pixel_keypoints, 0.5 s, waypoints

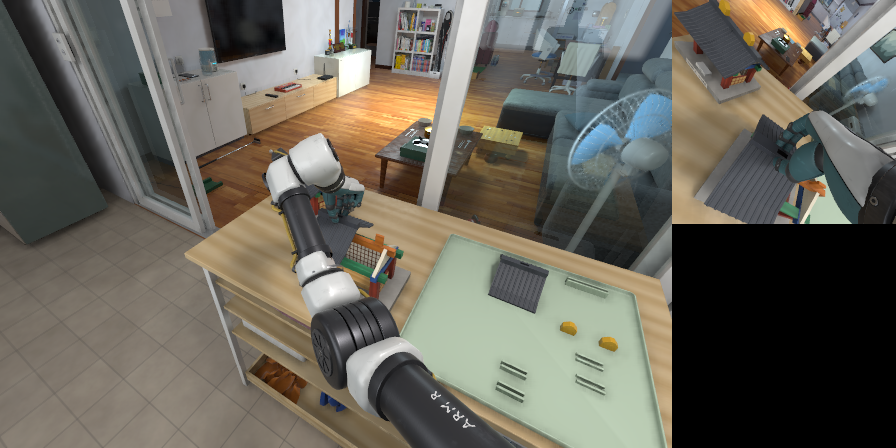R 6 -20 744, 1 79 61, 50 -53 68, 11, tips 15 35 124, 23 60 125, 6 60 125, -10 42 56, -22 42 51. Base. Camera 630, 1 -80 -60

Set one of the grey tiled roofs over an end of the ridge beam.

R501427511499496515504489505t500519493i498490496m499489495r500501500l501499500 B500500500
